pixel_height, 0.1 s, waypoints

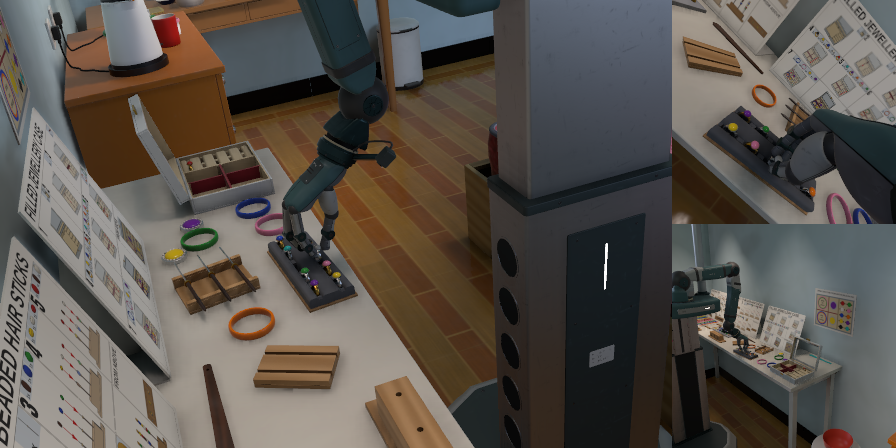R -109 568 998, 0 100 0, -93 0 -37, 7, tips 15 35 125, 24 58 126, 7 58 125. Base. Camera 615, -7 47 88, 99 14 0

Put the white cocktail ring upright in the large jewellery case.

R314233065501500500498t501503499i500499500m500499499 B499500500
